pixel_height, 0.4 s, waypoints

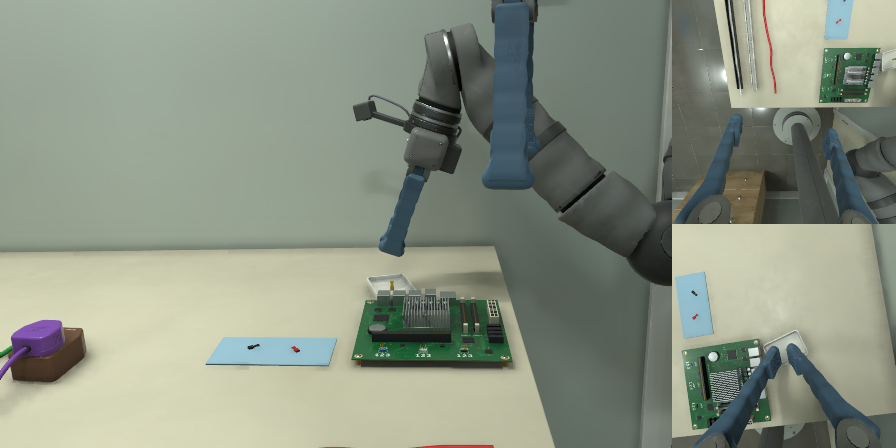R 63 268 883, -33 94 4, 13 0 99, 10. L 135 95 526, 0 100 0, 30 0 95, 124. Camera 342, -1 26 97, 100 6 0

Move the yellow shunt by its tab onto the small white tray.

R392217108502500507530 L513155248
